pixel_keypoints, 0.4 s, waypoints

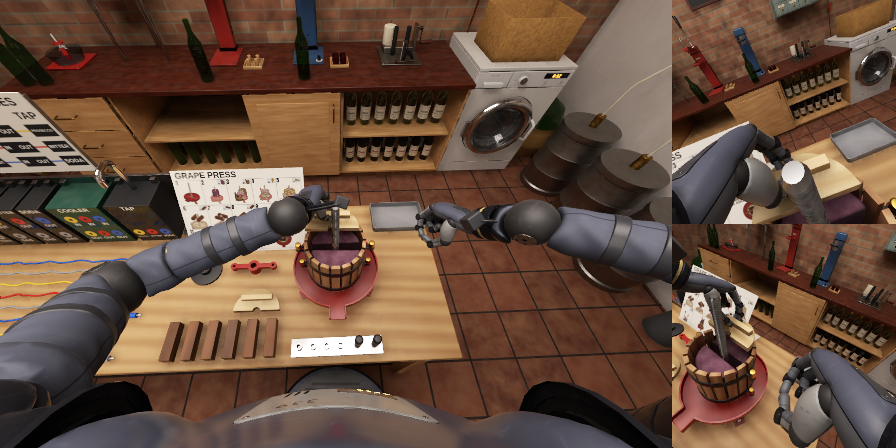R 198 33 597, -38 61 69, -26 -79 55, 0, tips 17 39 106, 20 51 108, 6 44 68, -10 41 61, -21 40 55. L -24 -30 689, 32 40 86, 9 89 -45, 11, tips 15 -33 124, 24 -59 126, 6 -60 125, -10 -43 56, -22 -42 51. Base. Head 0 55. Camera 831, 0 -57 -82

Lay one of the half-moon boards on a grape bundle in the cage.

R620469499585527496580512502t501501499i500498499m500500500r500500500l500500500 L476457496493495500493485493t503479492i498511496m500509496r500500500l500500500 B500500500
